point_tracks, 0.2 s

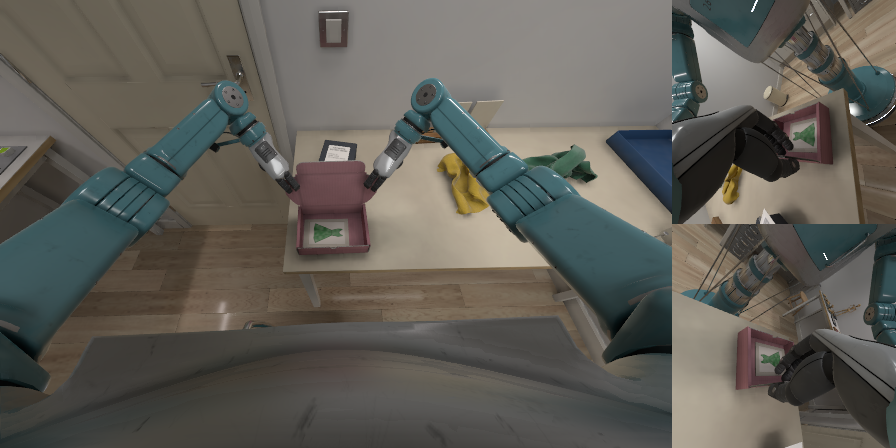R 110 -111 610, -19 35 92, -64 67 -38, 15, tips 15 30 125, 21 62 125, 4 59 126. L -133 -106 606, 18 34 92, -67 -64 37, 15, tips 15 -32 124, 21 -61 125, 4 -62 125. Base. Camera 627, 0 -50 -86
0: (394.2, 154.3, 0.500)
1: (378.9, 178.3, 0.616)
2: (371.6, 186.0, 0.603)
3: (0.015, 0.030, 0.125)
4: (0.021, 0.062, 0.125)
5: (0.004, 0.059, 0.126)
10: (265.4, 156.7, 0.496)
11: (282.2, 180.3, 0.613)
12: (289.9, 187.8, 0.600)
13: (0.015, -0.032, 0.124)
14: (0.021, -0.061, 0.125)
15: (0.004, -0.062, 0.125)
base: (0.000, 0.000, 0.000)

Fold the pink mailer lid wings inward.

0: (393.4, 156.4, 0.496)
1: (379.0, 180.2, 0.613)
2: (371.2, 186.8, 0.601)
3: (0.014, 0.030, 0.125)
4: (0.021, 0.056, 0.125)
5: (0.004, 0.059, 0.125)
10: (266.1, 158.8, 0.492)
11: (282.4, 182.4, 0.609)
12: (289.9, 188.5, 0.599)
13: (0.015, -0.031, 0.124)
14: (0.021, -0.057, 0.125)
15: (0.004, -0.058, 0.125)
